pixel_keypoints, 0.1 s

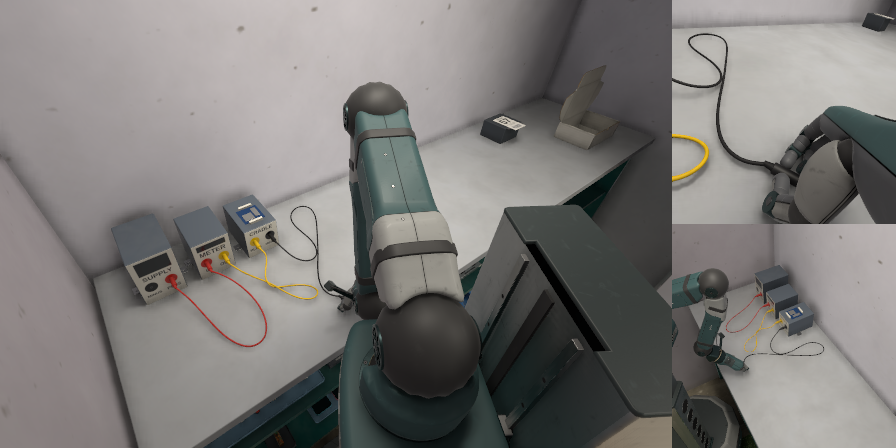R 23 201 924, -46 55 70, 48 -51 71, 2, tips 17 33 104, 19 55 105, 7 44 71. Base. Camera 758, 1 -75 -66

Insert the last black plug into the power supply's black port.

R530579502507616503509611497t501504499i501493498m500500498
